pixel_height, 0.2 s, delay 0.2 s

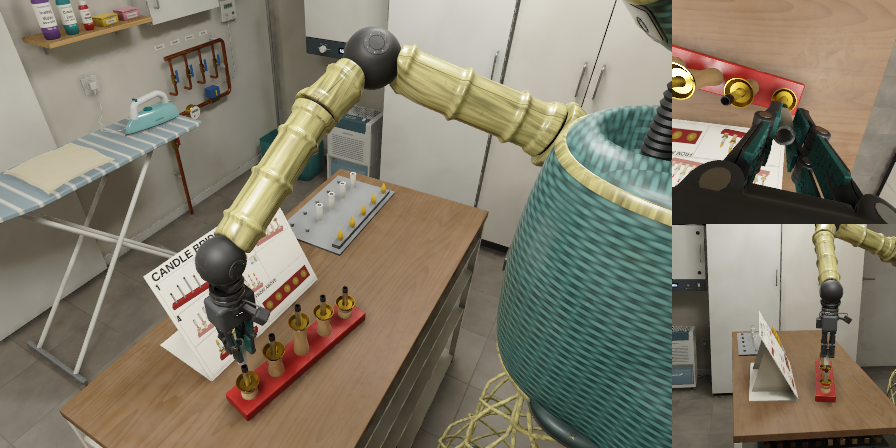R -205 752 596, 0 100 1, -69 0 -72, 17. Base. Camera 947, -1 60 80, 100 1 0

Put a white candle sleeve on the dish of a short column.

R239346189499500500483 B500500500
